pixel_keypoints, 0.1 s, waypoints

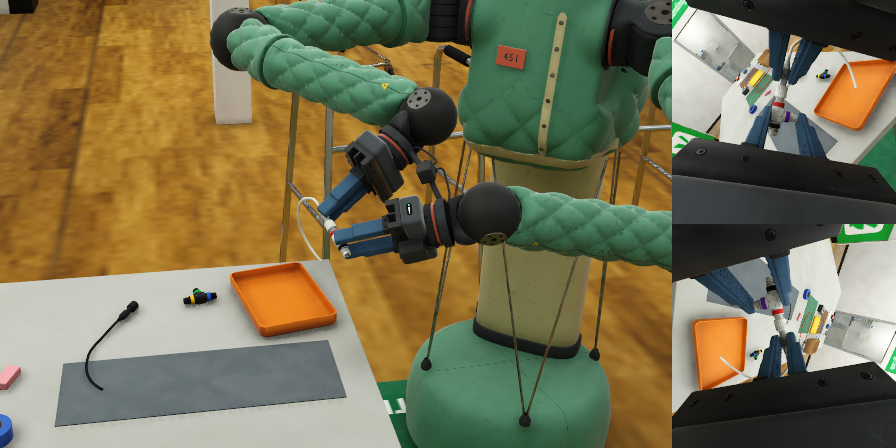R -10 -19 1361, -72 69 -13, -31 -47 -83, 10. L 16 29 1335, -95 21 23, 30 48 82, 35. Camera 785, 1 -90 -43

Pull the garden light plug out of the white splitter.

R546393503492479500488470506 L590500500513532489509523510
